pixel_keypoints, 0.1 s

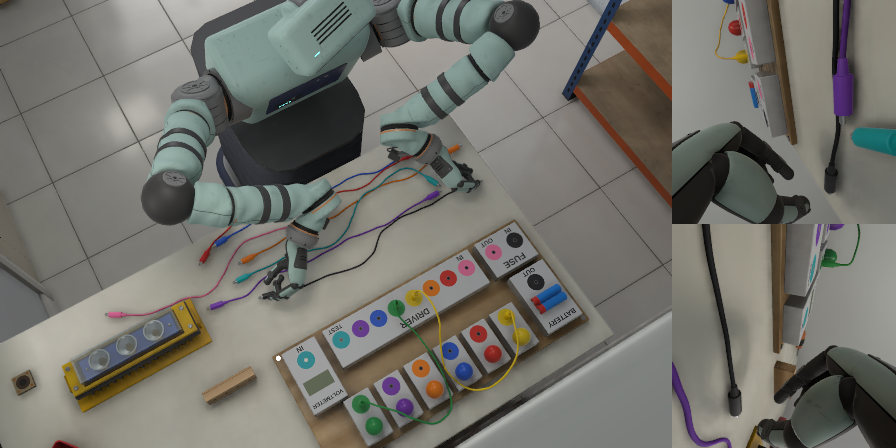R -128 127 1352, -73 49 47, 29 85 -43, 11, tips 13 23 104, 13 56 106, 5 37 62. L 286 -98 1443, 75 1 66, -36 -83 42, 10, tips 12 -23 104, 13 -55 105, 6 -36 62. Base. Camera 2180, -1 -39 -92

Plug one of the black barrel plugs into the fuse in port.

R478560513434591512436608514t500500500i500501500m500499500 L595432513629425513636446512t500499500i500500500m500500499 B500500500
